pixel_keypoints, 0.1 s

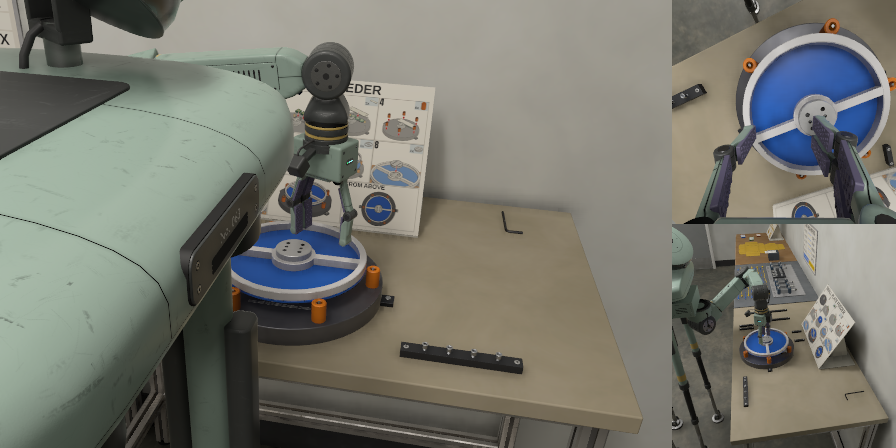R -20 6 993, -4 89 45, -84 -28 47, 70. Base. Camera 589, 4 -89 -45

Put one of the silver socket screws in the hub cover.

R489395497510516497463491497 B462498501
